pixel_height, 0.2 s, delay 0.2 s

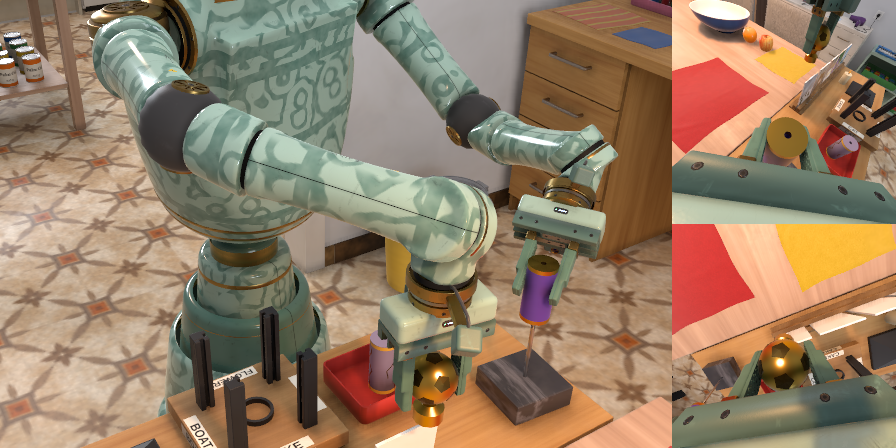R 107 610 668, 0 100 0, -92 0 -40, 54. L 264 623 870, -39 53 -75, -89 0 45, 37. Base. Camera 816, 1 52 85, 100 -1 0

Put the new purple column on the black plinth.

R430388206500500500490 L535293186500500500491 B500500500
